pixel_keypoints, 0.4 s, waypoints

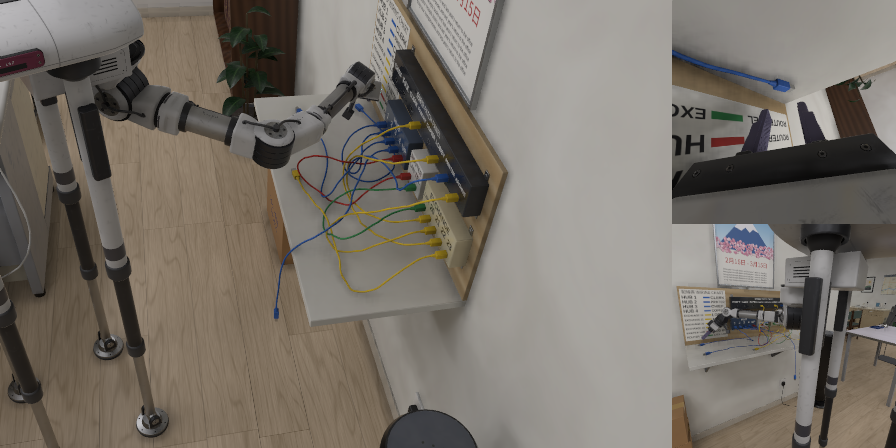R 72 -371 2031, 5 3 100, -98 -18 5, 38. Base. Camera 1988, 8 -72 -69

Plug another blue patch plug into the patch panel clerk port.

R522308521533323520513318520 B500500500
